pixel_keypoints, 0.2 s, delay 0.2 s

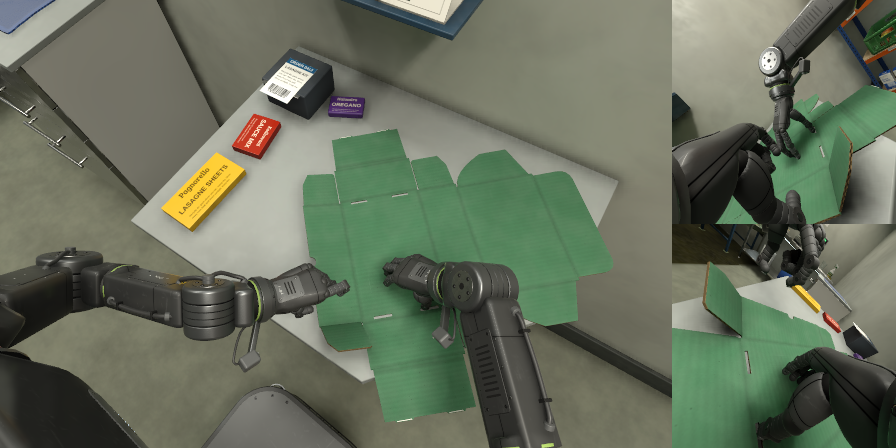R 129 124 755, 9 45 89, -79 -51 35, 64, tips 13 5 106, 17 82 106, 3 81 105, -10 83 102, -23 83 88. L -14 127 694, 39 30 87, -84 50 20, 30, tips 13 -10 91, 13 -68 91, 5 -37 63, -8 -34 56, -18 -33 50. Base. Camera 751, -8 -46 -89

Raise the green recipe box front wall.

R577573513594630510550586513t500492499i500500500m501500501r500500500l500500500 L485596535500630526525624523t500500500i500500499m500500500r500500500l500500500 B500500500
